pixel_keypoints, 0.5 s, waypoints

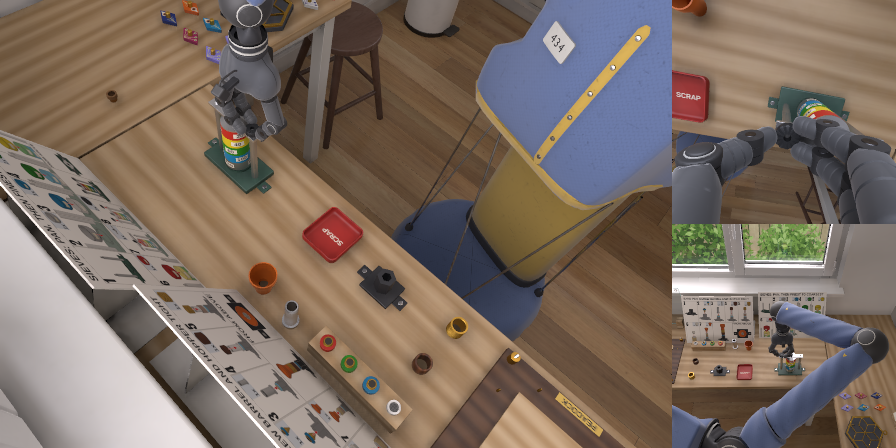R -153 -182 918, -10 51 86, -80 -55 23, 15, tips 0 -19 176, 15 19 177, -15 19 177. Base. Camera 1621, 11 -51 -85

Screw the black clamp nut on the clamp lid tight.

R413281500416360499417348501t500521490i500486495m500484494 B500500500
